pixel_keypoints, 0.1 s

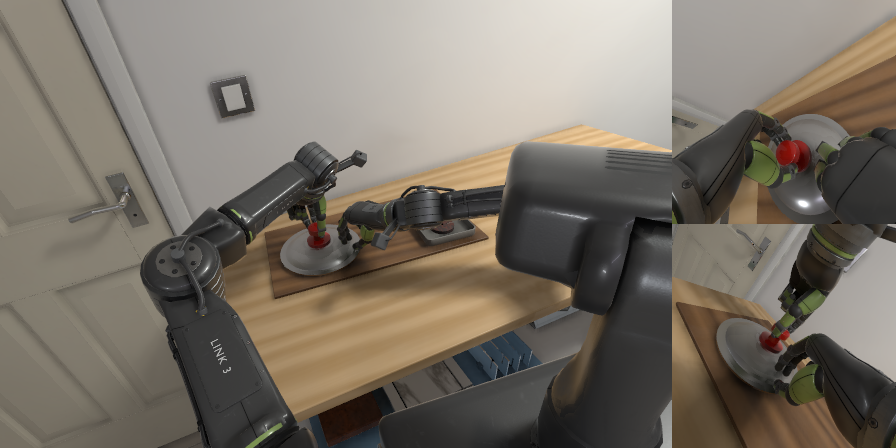R 36 41 832, -19 62 76, -74 -60 30, 11, tips 15 34 124, 24 60 125, 6 60 125, -10 41 66, -22 39 59. L -46 8 833, 14 83 54, 48 42 -77, 32, tips 15 -23 124, 24 -69 126, 6 -70 125, -9 -40 60, -21 -39 54. Base. Camera 531, -14 -83 -55

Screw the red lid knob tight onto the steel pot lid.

R527480508523540504508521510t501485503i500500500m500500500r500500500l500500500 L470435500479511506480497495t502484497i499510498m500507498r500500498l500499498
